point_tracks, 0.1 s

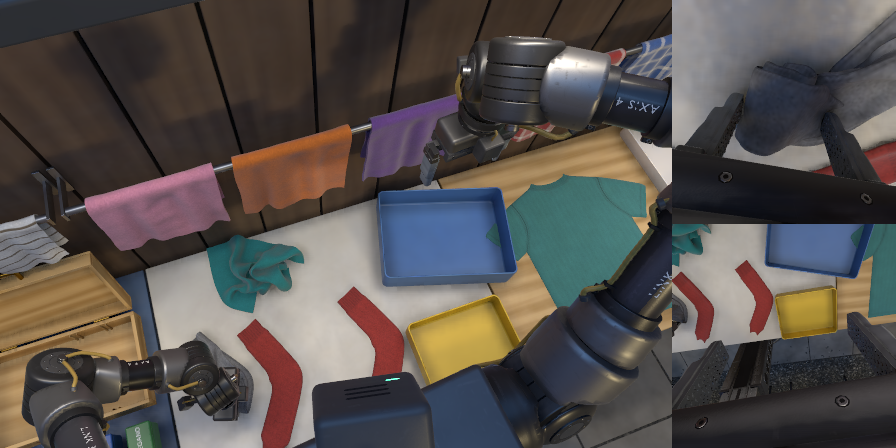R 196 -94 788, -1 42 91, 92 -35 17, 110. L -243 413 1199, -1 37 93, -2 -93 37, 72. Camera 1284, 0 -42 -91
0: (479.9, 117.1, 0.679)
1: (422.7, 177.3, 0.778)
2: (495.0, 149.8, 0.799)
10: (223.7, 392.5, 1.087)
11: (234.8, 375.1, 1.216)
12: (232.8, 415.8, 1.182)

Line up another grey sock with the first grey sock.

0: (479.7, 117.2, 0.679)
1: (422.5, 177.5, 0.777)
2: (495.0, 149.9, 0.799)
10: (224.0, 393.4, 1.089)
11: (234.9, 376.4, 1.217)
12: (232.9, 416.4, 1.183)
